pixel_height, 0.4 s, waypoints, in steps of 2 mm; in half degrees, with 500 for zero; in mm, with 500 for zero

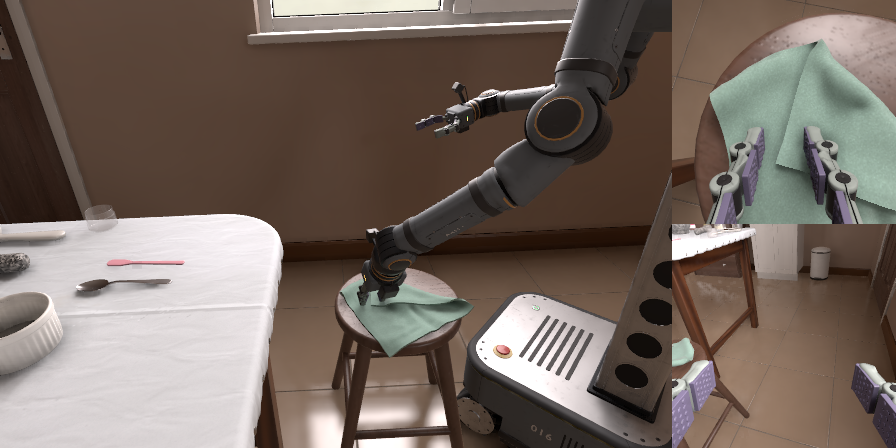R 256 336 1220, -91 26 -31, -31 5 95, 106. L 62 579 746, -14 85 50, 96 0 27, 34. Camera 1054, -2 46 89, 100 4 0

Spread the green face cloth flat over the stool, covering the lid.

R424130359 L376295237499499500486
